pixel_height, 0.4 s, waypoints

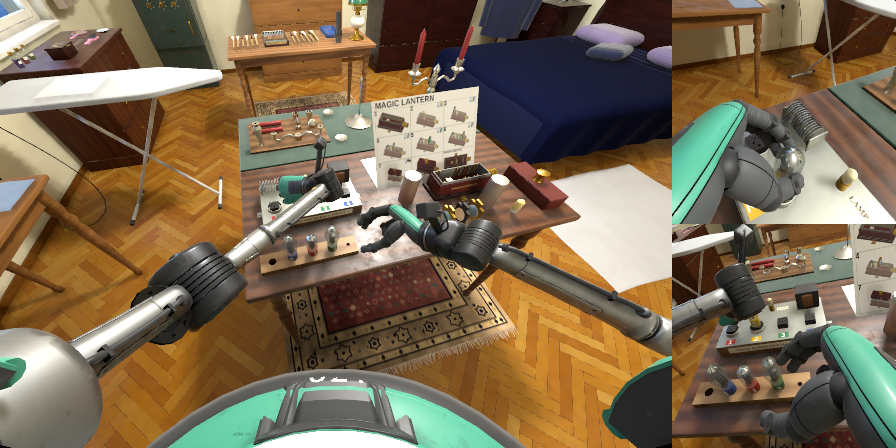R 65 433 317, -74 67 1, 2 1 100, 52, tips 15 13 124, 24 80 125, 6 80 125, -10 40 66, -21 39 60. L -124 513 563, -2 73 68, 100 0 2, 23, tips 17 -27 124, 25 -65 125, 7 -66 124, -10 -43 56, -22 -42 51. Base. Head 0 50. Camera 640, 0 78 63, 100 0 0

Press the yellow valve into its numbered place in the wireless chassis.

R364234206500500500501t500500500i500500500r500500500l501499500 L295189113498500500486t502466486i497516495m499517494r500500500l501501501 B501500500
